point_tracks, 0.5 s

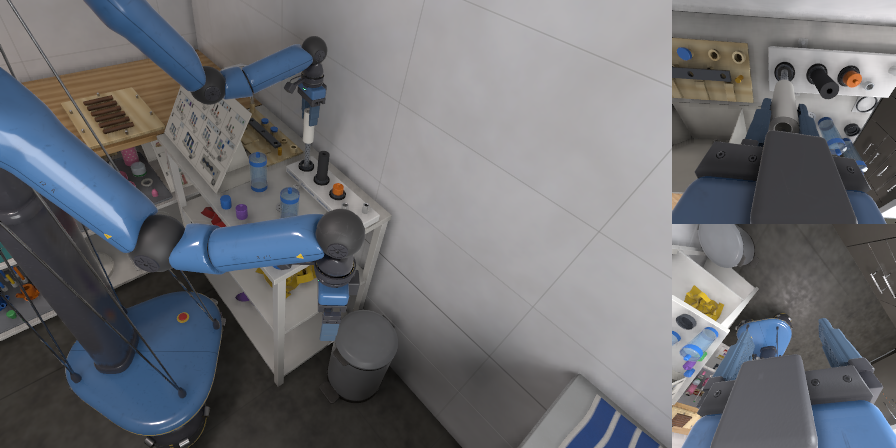R -17 167 756, -11 69 72, 4 73 -69, 94. L -87 -348 1290, -11 68 72, 52 66 -54, 36. Base. Camera 931, 11 -69 -72
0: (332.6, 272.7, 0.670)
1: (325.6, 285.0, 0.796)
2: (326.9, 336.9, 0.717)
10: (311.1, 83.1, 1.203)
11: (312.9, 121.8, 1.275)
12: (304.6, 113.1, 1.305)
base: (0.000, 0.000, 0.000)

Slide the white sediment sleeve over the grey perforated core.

0: (332.5, 272.8, 0.670)
1: (325.6, 285.1, 0.795)
2: (326.9, 337.0, 0.717)
10: (310.9, 85.4, 1.210)
11: (311.8, 122.9, 1.284)
12: (305.3, 116.0, 1.308)
